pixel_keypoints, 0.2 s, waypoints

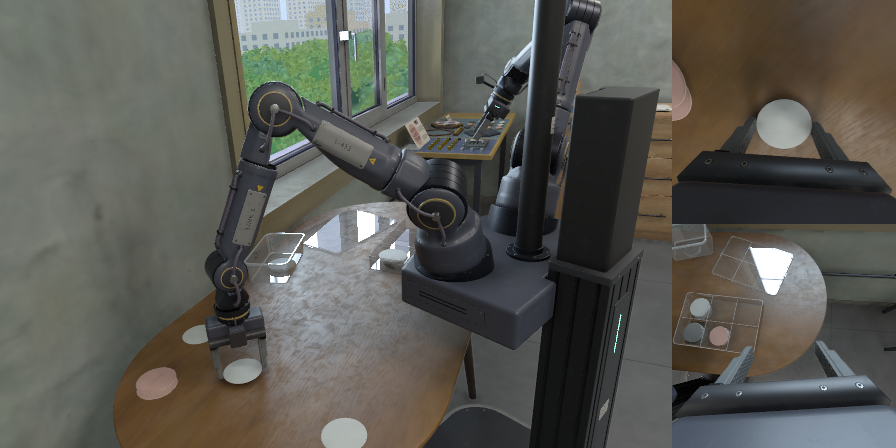R 462 -296 1576, -44 78 45, 26 -37 89, 88. L -194 294 998, 6 93 37, 95 -17 26, 80. Base. Camera 1398, -6 -93 -37

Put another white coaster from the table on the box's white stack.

R661315500639369500639358500 L411613522439679520395695522 B500500500
